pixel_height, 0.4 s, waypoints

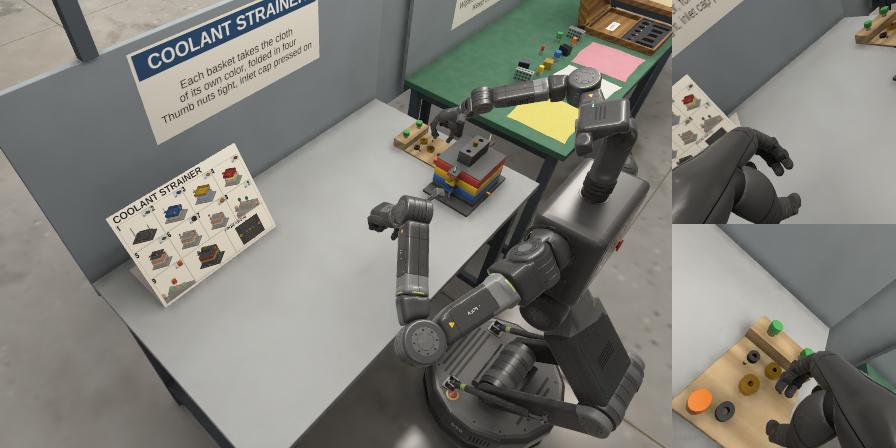R 396 1132 1426, -1 100 -1, -79 0 61, 34, tips 15 22 125, 24 71 125, 6 72 125, -10 40 66, -21 39 60. L 148 1026 876, 7 100 6, 60 0 -80, 28, tips 15 -25 124, 24 -68 125, 6 -69 125, -10 -40 66, -22 -39 59. Base. Camera 1188, 0 75 66, 100 0 0

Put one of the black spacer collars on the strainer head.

R441138057497476503493t501507499i500496499m500497499r500500499l500500499 L387230162500500500501t500501500i500501500m500501500r500500500l501500499 B500500500
